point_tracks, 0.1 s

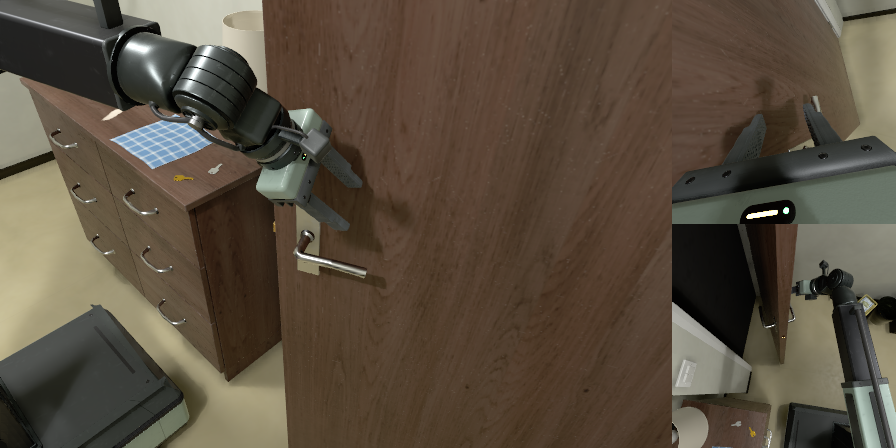R 12 -31 689, 52 41 75, -29 91 -30, 55. Camera 1572, 3 -76 -64
0: (293.5, 156.7, 0.599)
1: (351.1, 177.0, 0.701)
2: (336.0, 225.3, 0.678)

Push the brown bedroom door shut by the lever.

0: (292.6, 175.6, 0.616)
1: (349.9, 191.4, 0.717)
2: (335.5, 239.4, 0.695)
